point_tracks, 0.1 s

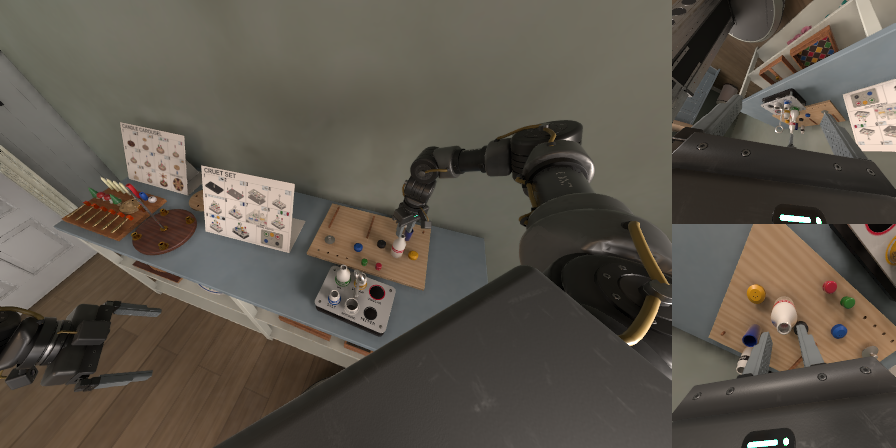R 250 26 833, 0 65 76, -89 35 -30, 36. L -375 234 452, 54 38 75, -33 -72 61, 110. Base. Camera 816, 0 -65 -76
0: (411.4, 207.3, 0.742)
1: (409.0, 227.4, 0.842)
2: (396.9, 232.9, 0.825)
10: (59.9, 340.9, 0.362)
11: (152.4, 309.4, 0.492)
12: (140.9, 377.6, 0.413)
base: (0.000, 0.000, 0.000)

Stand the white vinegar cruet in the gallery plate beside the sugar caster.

0: (410.3, 210.7, 0.753)
1: (408.0, 230.1, 0.853)
2: (396.1, 235.6, 0.836)
10: (59.8, 340.9, 0.362)
11: (152.4, 309.5, 0.492)
12: (140.7, 377.7, 0.412)
